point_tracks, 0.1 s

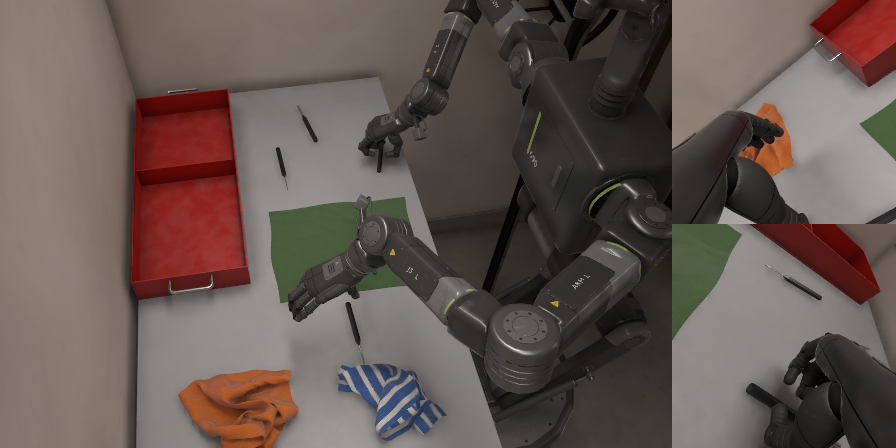R 113 -174 1672, 0 62 78, -100 -7 5, 12, tips 18 27 107, 18 66 108, 6 43 74, -10 40 66, -21 39 60. L -21 145 1246, 0 62 79, 98 -15 11, 96, tips 15 12 123, 21 -106 124, 4 -106 125, -13 -107 122, -28 -104 102. Base. Camera 1234, 0 -62 -79
0: (381.5, 121.2, 1.578)
1: (385.0, 156.1, 1.671)
2: (372.6, 155.3, 1.673)
3: (0.018, 0.027, 0.107)
4: (0.018, 0.066, 0.108)
5: (0.006, 0.043, 0.074)
6: (-0.010, 0.040, 0.066)
7: (-0.021, 0.039, 0.060)
10: (323.4, 262.5, 1.152)
11: (353.7, 293.3, 1.253)
12: (294.6, 302.8, 1.240)
13: (0.015, 0.012, 0.123)
14: (0.021, -0.106, 0.124)
15: (0.004, -0.106, 0.125)
16: (-0.013, -0.107, 0.122)
17: (-0.028, -0.104, 0.102)
base: (0.000, 0.000, 0.000)

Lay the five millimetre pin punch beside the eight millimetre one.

0: (382.3, 117.5, 1.602)
1: (385.7, 151.9, 1.696)
2: (373.4, 151.0, 1.698)
5: (0.007, 0.043, 0.074)
6: (-0.010, 0.041, 0.065)
10: (323.2, 262.7, 1.152)
11: (353.6, 293.4, 1.253)
12: (294.5, 303.0, 1.240)
